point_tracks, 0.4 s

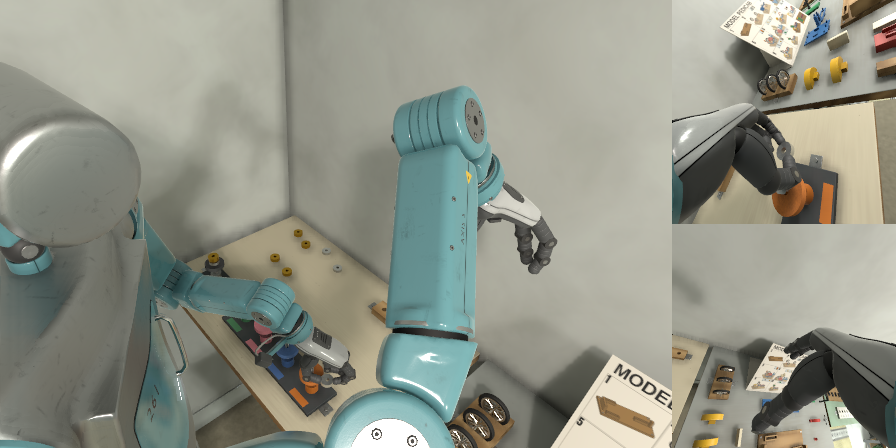R 189 51 580, -3 81 59, 98 -10 19, 96, tips 15 -12 123, 21 106 124, 4 106 125. L -17 313 920, -3 81 58, -100 -6 4, 10, tips 18 -29 107, 18 -63 108, 7 -44 67. Base. Camera 1670, 3 -81 -59
0: (511.7, 180.4, 0.510)
1: (443.7, 269.3, 0.569)
2: (528.8, 258.3, 0.591)
3: (0.015, -0.012, 0.123)
4: (0.021, 0.106, 0.124)
5: (0.004, 0.106, 0.125)
10: (327.6, 341.2, 0.850)
11: (319.1, 381.0, 0.921)
12: (334.1, 382.2, 0.920)
13: (0.018, -0.029, 0.107)
14: (0.018, -0.063, 0.108)
15: (0.007, -0.044, 0.067)
base: (0.000, 0.000, 0.000)

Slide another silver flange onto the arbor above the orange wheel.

0: (511.6, 180.3, 0.510)
1: (443.6, 269.2, 0.569)
2: (528.7, 258.2, 0.591)
10: (310.7, 325.2, 0.873)
11: (305.8, 365.2, 0.944)
12: (315.7, 366.0, 0.943)
13: (0.017, -0.033, 0.105)
14: (0.019, -0.056, 0.106)
15: (0.007, -0.044, 0.063)
